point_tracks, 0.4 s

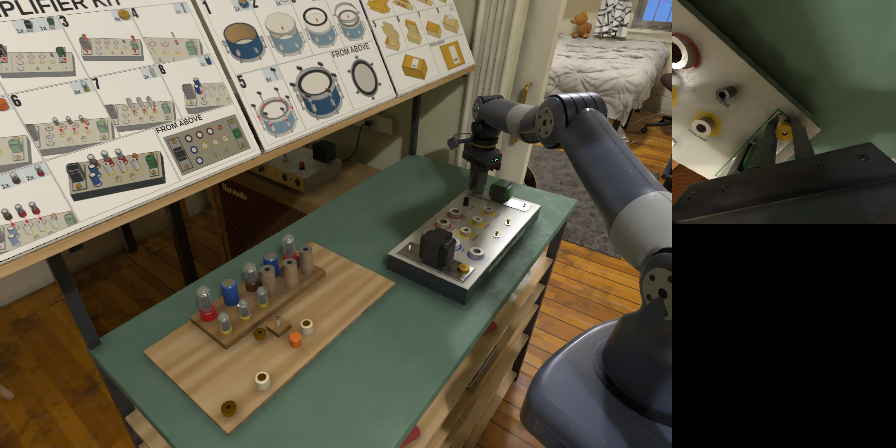R 398 -103 1221, 2 85 53, -32 -49 81, 22. Base. Camera 647, -2 -84 -54
0: (482.0, 146.6, 1.158)
1: (479.8, 189.8, 1.204)
2: (471.1, 183.5, 1.238)
base: (0.000, 0.000, 0.000)

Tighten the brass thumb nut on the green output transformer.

0: (482.1, 146.5, 1.159)
1: (481.6, 190.8, 1.198)
2: (469.6, 182.3, 1.245)
